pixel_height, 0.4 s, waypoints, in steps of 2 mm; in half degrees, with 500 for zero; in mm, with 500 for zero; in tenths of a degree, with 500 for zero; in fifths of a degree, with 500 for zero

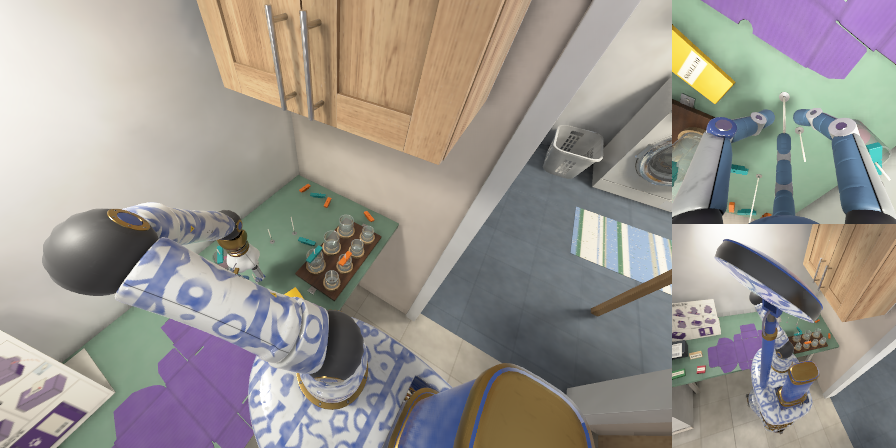R -267 716 388, 0 100 0, -82 0 57, 26, tips 0 -21 147, 18 11 147, -18 10 147. Base. Head -54 50. Camera 1593, 0 77 64, 100 0 0

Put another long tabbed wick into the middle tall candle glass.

R252274437500500500490t500505500i495498499m505498499 B500500500
